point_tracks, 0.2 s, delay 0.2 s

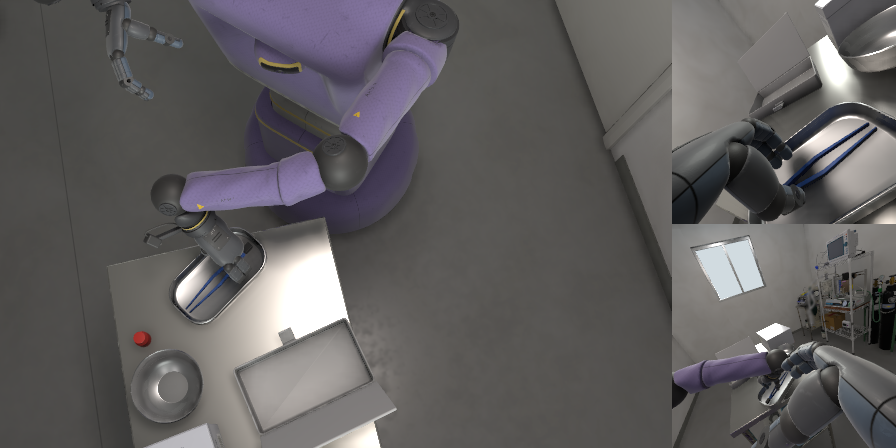R -290 -258 1120, 75 49 45, -46 87 -18, 83, tips 17 -11 104, 26 92 107, 7 92 107. L -207 74 1293, 1 31 95, -79 -58 20, 34, tips 17 -16 105, 26 -65 106, 7 -65 106. Camera 1302, 1 -28 -96
0: (93.2, 20.6, 1.067)
1: (174.9, 40.8, 1.130)
2: (143.1, 92.2, 1.111)
3: (0.017, -0.011, 0.104)
4: (0.026, 0.092, 0.107)
5: (0.007, 0.092, 0.107)
10: (214.5, 244.6, 1.179)
11: (215.2, 253.8, 1.298)
12: (236.8, 270.6, 1.287)
13: (0.017, -0.016, 0.105)
14: (0.026, -0.065, 0.106)
15: (0.007, -0.065, 0.106)

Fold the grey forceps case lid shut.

0: (93.1, 20.3, 1.067)
1: (174.7, 40.5, 1.130)
2: (142.9, 91.9, 1.111)
10: (217.2, 244.9, 1.114)
11: (223.2, 258.1, 1.234)
12: (241.8, 279.5, 1.215)
13: (0.017, -0.015, 0.105)
15: (0.007, -0.066, 0.106)
